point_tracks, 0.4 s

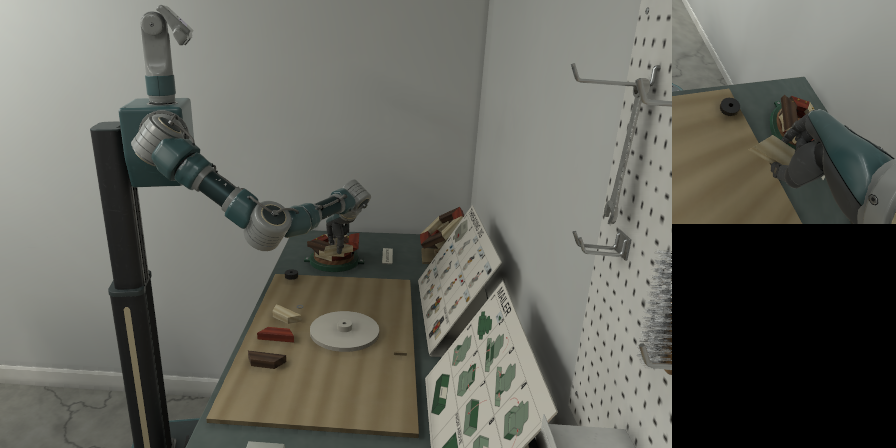R 0 72 1701, 2 94 35, -42 -31 85, 17, tips 15 25 124, 15 68 125, 7 45 62, -10 42 56, -22 42 51. Base. Camera 1648, 0 -94 -35
0: (334.3, 209.7, 1.660)
1: (337.5, 248.2, 1.685)
2: (332.5, 244.1, 1.717)
3: (0.015, 0.025, 0.124)
4: (0.015, 0.068, 0.125)
5: (0.007, 0.045, 0.062)
6: (-0.010, 0.042, 0.056)
7: (-0.022, 0.042, 0.051)
base: (0.000, 0.000, 0.000)

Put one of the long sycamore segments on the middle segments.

0: (340.4, 200.5, 1.739)
1: (342.5, 236.6, 1.771)
2: (339.8, 234.4, 1.790)
3: (0.016, 0.040, 0.120)
4: (0.017, 0.053, 0.121)
6: (-0.011, 0.042, 0.056)
7: (-0.021, 0.041, 0.052)
